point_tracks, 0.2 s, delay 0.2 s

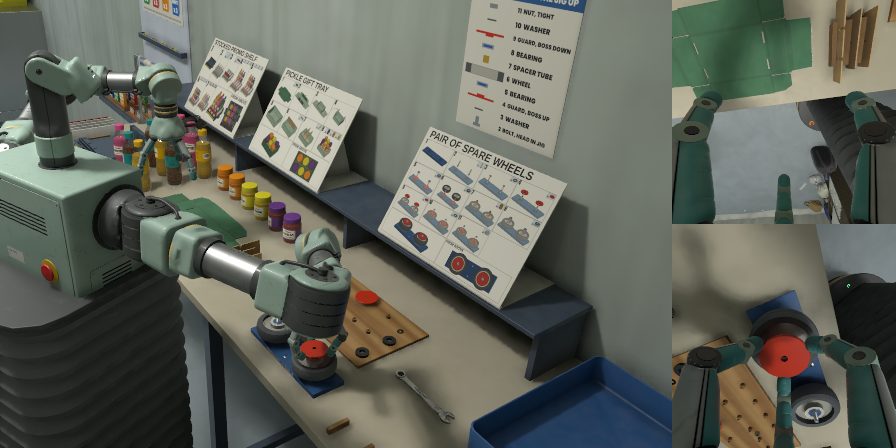R -45 261 1349, -4 89 46, -96 -17 24, 54, tips 0 -35 146, 31 18 146, -31 18 147. L -448 -152 1721, -4 89 46, 84 28 -46, 142, tips 0 82 147, 71 -41 147, -71 -41 147. Base. Camera 923, 4 -89 -46
0: (315.4, 298.9, 1.294)
1: (330.4, 349.7, 1.340)
2: (297.2, 342.2, 1.358)
3: (0.000, -0.035, 0.146)
4: (0.031, 0.018, 0.146)
5: (-0.031, 0.018, 0.147)
10: (166.4, 124.7, 1.666)
11: (191.8, 174.4, 1.684)
12: (148.7, 160.1, 1.759)
13: (0.000, 0.082, 0.147)
14: (0.071, -0.041, 0.147)
15: (-0.071, -0.041, 0.147)
base: (0.000, 0.000, 0.000)

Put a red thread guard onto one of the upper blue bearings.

0: (315.3, 301.7, 1.296)
1: (327.0, 351.6, 1.344)
2: (300.5, 345.6, 1.358)
3: (0.000, -0.030, 0.145)
4: (0.024, 0.014, 0.144)
5: (-0.024, 0.014, 0.144)
